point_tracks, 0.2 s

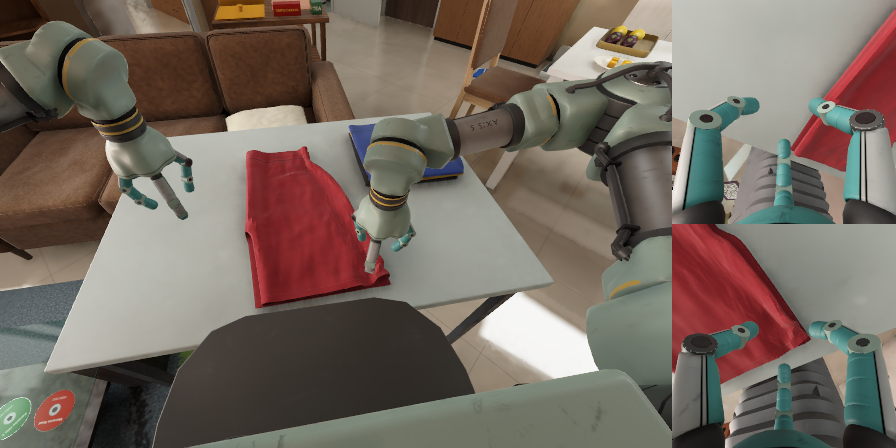R 82 51 548, 0 62 79, 64 60 -47, 65, tips 0 -41 146, 35 20 146, -35 21 147. L -313 -46 520, 0 62 78, 36 -73 58, 64, tips 0 40 147, 35 -20 147, -34 -20 147. Base. Head -9 52. Camera 531, 0 -62 -79
0: (384.0, 209.1, 0.453)
1: (361.0, 234.9, 0.568)
2: (391.0, 262.2, 0.528)
3: (0.000, -0.041, 0.146)
4: (0.035, 0.020, 0.146)
5: (-0.035, 0.021, 0.147)
10: (136.8, 146.9, 0.426)
11: (187.4, 185.1, 0.544)
12: (156.6, 215.0, 0.495)
13: (0.000, 0.040, 0.147)
14: (0.035, -0.020, 0.147)
15: (-0.034, -0.020, 0.147)
base: (0.000, 0.000, 0.000)
head: (-0.151, 0.901)

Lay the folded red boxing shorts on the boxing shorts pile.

0: (377.8, 191.3, 0.462)
1: (356.4, 220.2, 0.577)
2: (385.6, 246.0, 0.536)
4: (0.036, 0.020, 0.146)
10: (136.9, 146.9, 0.426)
11: (187.5, 185.1, 0.544)
12: (156.7, 215.0, 0.496)
15: (-0.035, -0.020, 0.147)
